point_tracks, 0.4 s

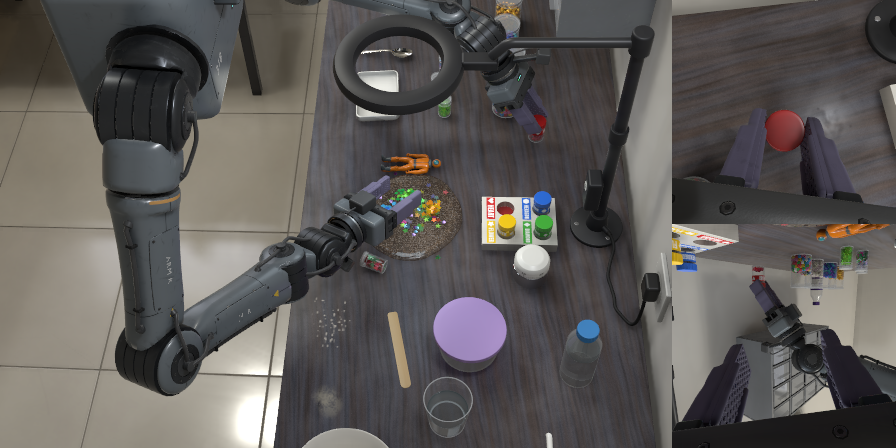R 112 -55 1694, 67 -49 56, -74 -39 56, 60. L 384 -200 1851, 58 64 50, -42 76 -50, 31. Base. Camera 1498, -8 -58 -81
0: (353.2, 224.8, 1.627)
1: (416.2, 200.0, 1.671)
2: (381.0, 183.3, 1.716)
10: (503.9, 74.2, 1.791)
11: (530.7, 128.6, 1.838)
12: (539.0, 109.8, 1.863)
base: (0.000, 0.000, 0.000)

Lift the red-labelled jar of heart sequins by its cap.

10: (474.8, 68.3, 1.744)
11: (507.9, 118.6, 1.793)
12: (511.7, 111.1, 1.803)
